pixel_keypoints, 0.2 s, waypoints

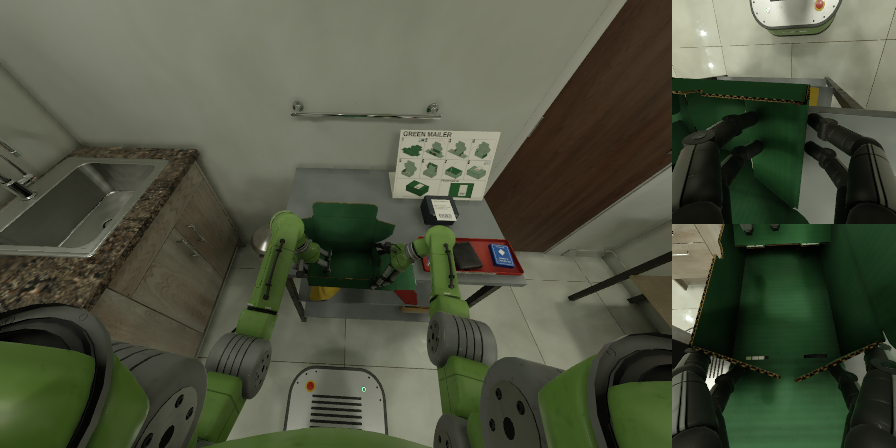R 141 159 819, -65 43 62, 7 -78 62, 126, tips 18 -80 143, 18 88 140, -18 62 148, -18 -56 148. L -72 148 784, 22 56 80, -97 8 22, 51, tips 18 32 147, 18 -35 147, -18 -32 146, -18 32 147. Base. Camera 1573, 0 -61 -79

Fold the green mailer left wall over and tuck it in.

R563548511536594511536540509t501512505i500494504m500492502r500505501 L472544525470566521489567529t500500500i500500500m500501500r500500500 B500500500
